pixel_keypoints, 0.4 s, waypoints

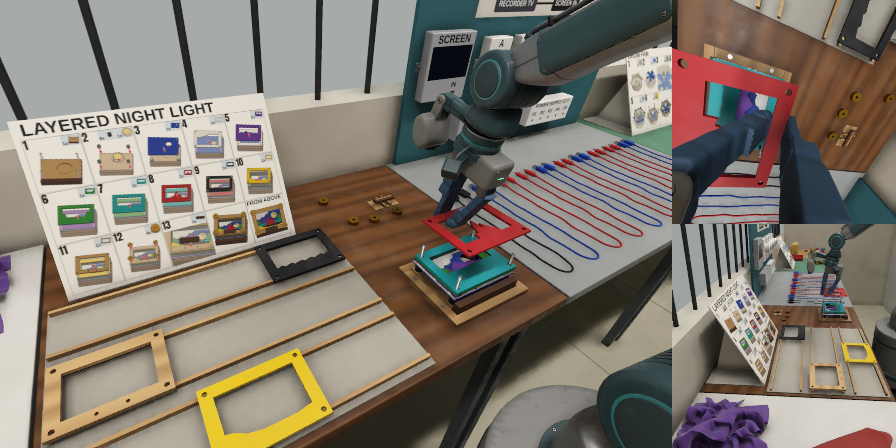R 197 -20 676, -14 70 70, -49 -67 56, 17. Base. Camera 503, 5 -81 -59

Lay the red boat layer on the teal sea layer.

R630426534608507537601496523 B500500500
